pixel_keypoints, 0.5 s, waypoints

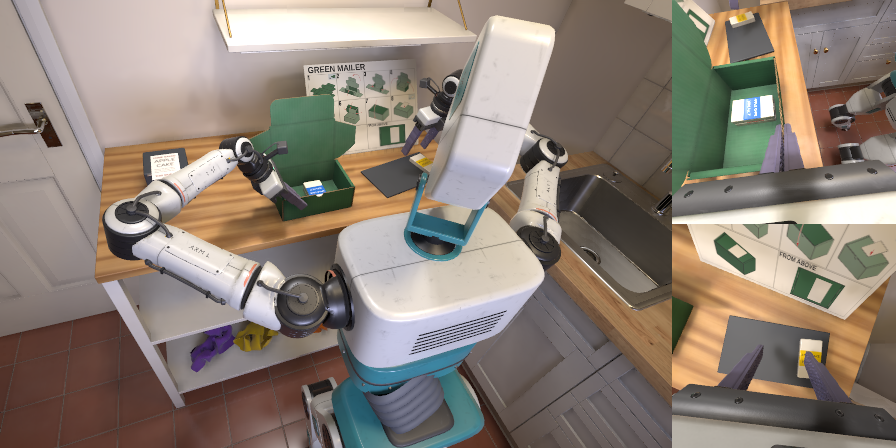R 260 -252 1221, -26 50 83, 82 -34 46, 76. L -99 -58 1046, 49 42 76, 38 69 -62, 3. Base. Camera 767, 9 -70 -71

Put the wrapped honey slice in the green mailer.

R612350535583392534602380533 L438436500465470503463465498 B500500500
